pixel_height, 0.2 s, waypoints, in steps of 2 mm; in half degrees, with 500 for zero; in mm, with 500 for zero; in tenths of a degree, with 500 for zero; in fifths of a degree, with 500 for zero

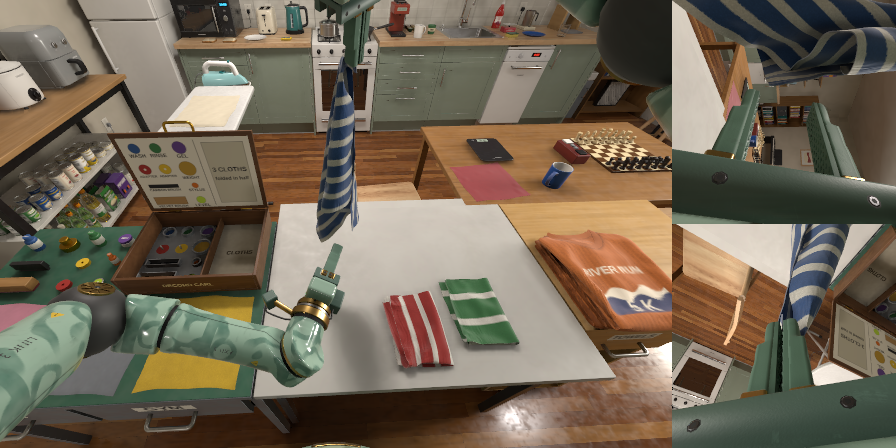R 28 118 475, -1 94 35, -71 24 -67, 2. L -5 466 355, 29 1 96, 24 -97 -7, 41. Base. Head 0 46. Camera 1522, 0 72 70, 100 0 0

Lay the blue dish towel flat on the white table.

R353053702500500500499 L334256528503499509500 B500500500
